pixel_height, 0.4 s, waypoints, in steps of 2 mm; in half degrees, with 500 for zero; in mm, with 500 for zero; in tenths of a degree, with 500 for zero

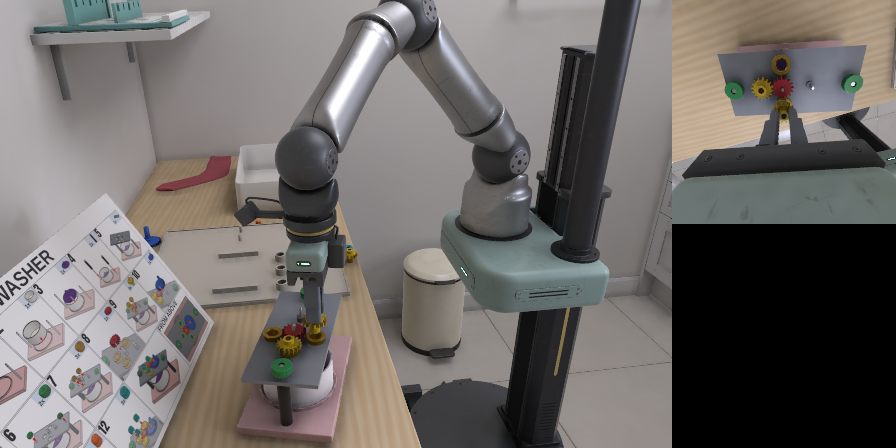R -41 418 609, 0 100 0, 12 0 99, 14. Base. Camera 1372, -1 42 91, 100 3 0

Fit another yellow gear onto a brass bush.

R314313473502502496486 B500500500
